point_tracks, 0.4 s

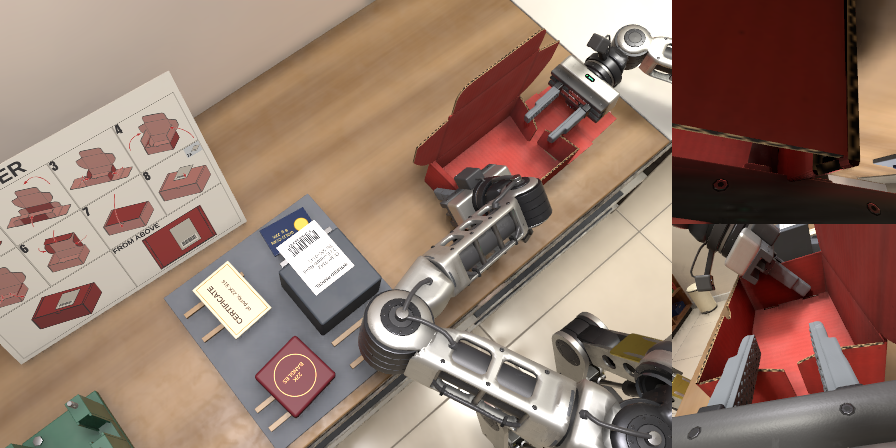R 355 -170 1144, -75 66 -8, -64 -69 33, 43. L 188 -56 1144, -40 -13 91, -77 59 -26, 9. Camera 1059, 1 -39 -92
0: (591.9, 79.1, 1.154)
1: (555.6, 136.0, 1.134)
2: (528.2, 112.5, 1.155)
10: (487.2, 196.4, 1.035)
11: (438.5, 195.1, 1.140)
12: (450.9, 185.2, 1.148)

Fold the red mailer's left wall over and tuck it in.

0: (590.0, 81.4, 1.163)
1: (554.1, 138.3, 1.144)
2: (526.6, 115.2, 1.166)
10: (482.5, 202.6, 1.058)
11: (435.5, 199.7, 1.164)
12: (447.1, 190.7, 1.171)
